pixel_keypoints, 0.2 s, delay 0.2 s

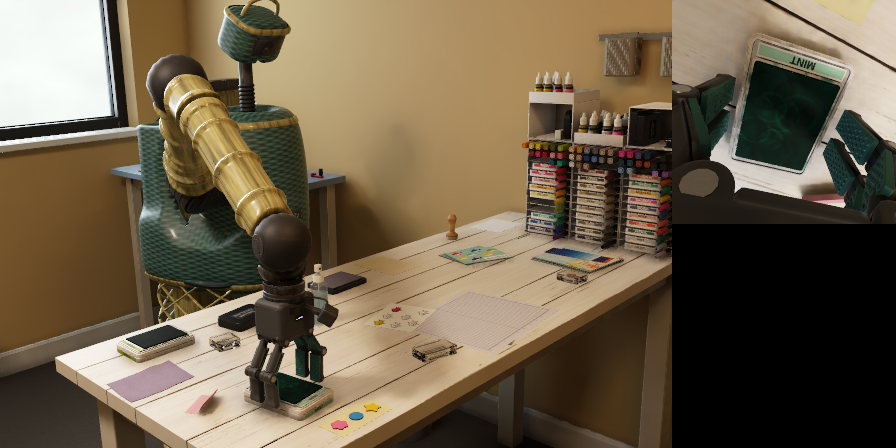R -75 250 1147, 2 97 24, -61 21 -77, 93. Base. Camera 542, -3 -97 -24

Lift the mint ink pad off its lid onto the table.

R449635501 B500500500
